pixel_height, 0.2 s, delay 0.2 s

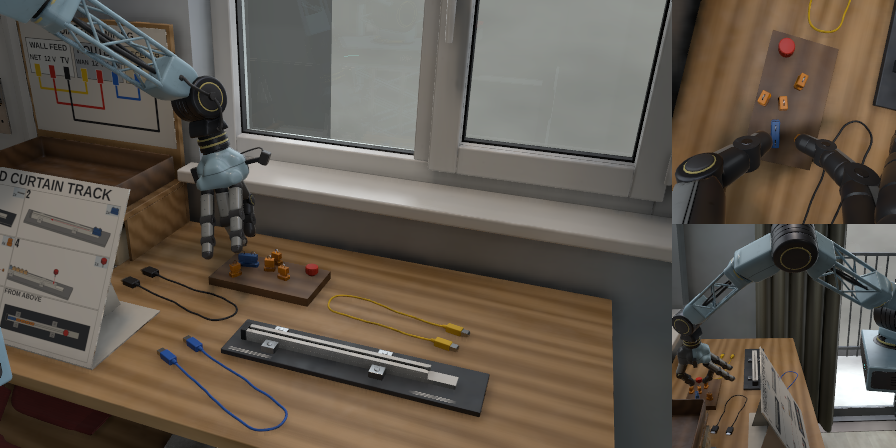R -179 566 1181, 29 95 -12, -18 -7 -98, 26, tips 0 -26 176, 30 122 159, 0 23 178, -30 122 159. Camera 666, 1 42 91, 100 -1 0

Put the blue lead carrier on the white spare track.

R249234089502500511501t500500500i500503497m500500500r500503497
